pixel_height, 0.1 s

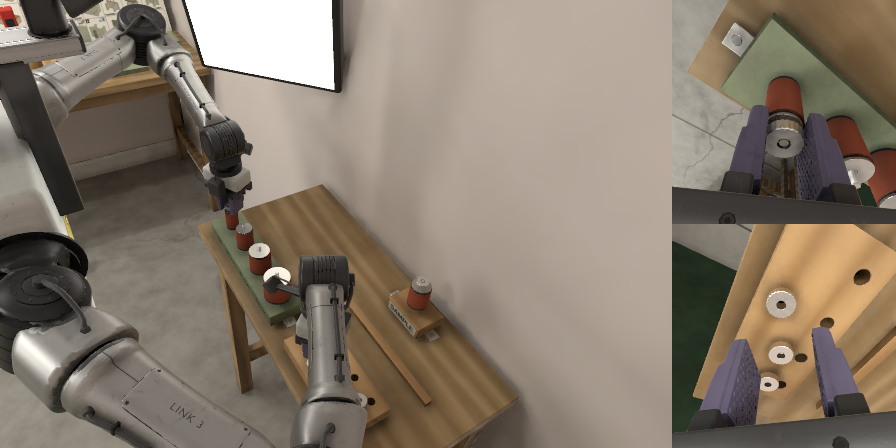R 13 733 487, 0 100 0, 36 0 93, 40. L -203 740 860, 0 100 0, 88 0 -48, 24. Base. Camera 842, 4 67 74, 100 -6 0

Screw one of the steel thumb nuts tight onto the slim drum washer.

R319342109 L229203102500535500492 B500500500
